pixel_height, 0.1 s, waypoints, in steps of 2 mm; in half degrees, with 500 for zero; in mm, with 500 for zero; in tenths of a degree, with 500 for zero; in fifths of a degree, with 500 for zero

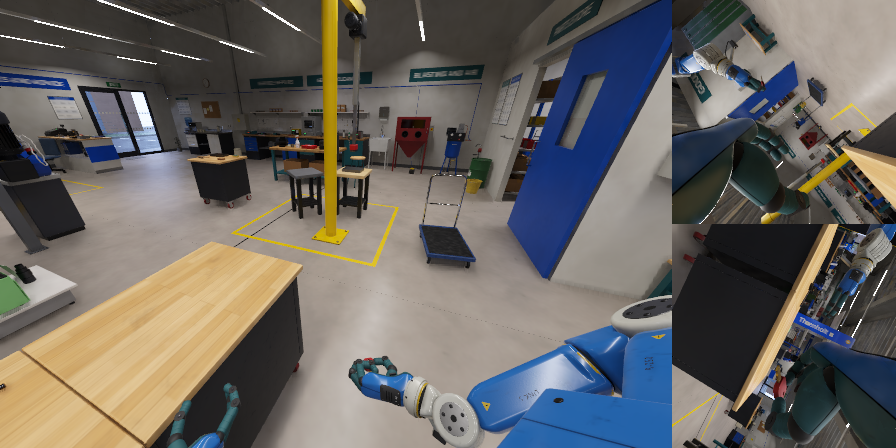R 80 549 356, -14 34 93, -99 0 -15, 11, tips 17 27 107, 18 64 108, 6 44 67. L -252 509 244, -32 9 94, -95 0 -32, 59, tips 15 -10 125, 21 -84 126, 4 -84 125. Base. Head -19 26. Camera 1498, 0 44 90, 100 0 0

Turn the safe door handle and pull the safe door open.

R367358475500500500497t499501499i501496499m500500500 L207400495500500500501t500500500i500500500m500501500 B572411407
